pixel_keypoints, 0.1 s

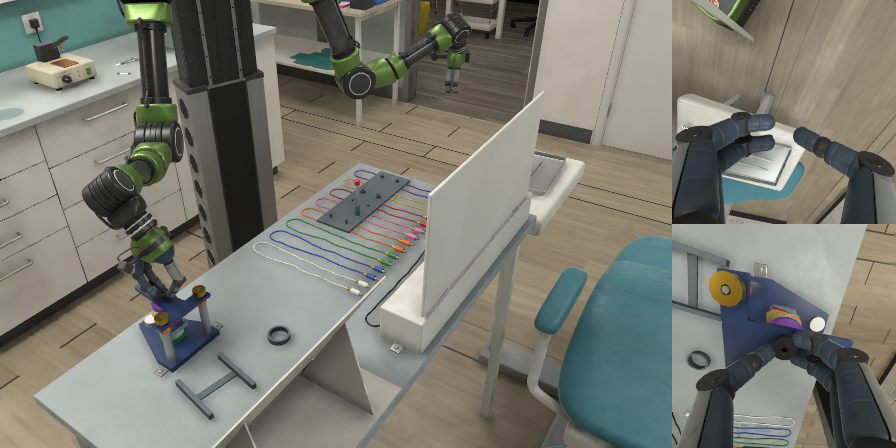R -357 138 1214, 3 82 57, -92 -20 33, 16, tips 0 -18 144, 12 17 146, -12 13 145. L 394 -445 1963, 3 84 55, 34 -52 78, 17, tips 0 18 130, 12 -17 131, -12 -16 130. Base. Camera 909, -3 -83 -55

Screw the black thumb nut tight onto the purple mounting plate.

R316527500330601498326594500t500520490i500480492m500484492 L619247500617299498615302502t500499500i500500500m500500500 B500500500
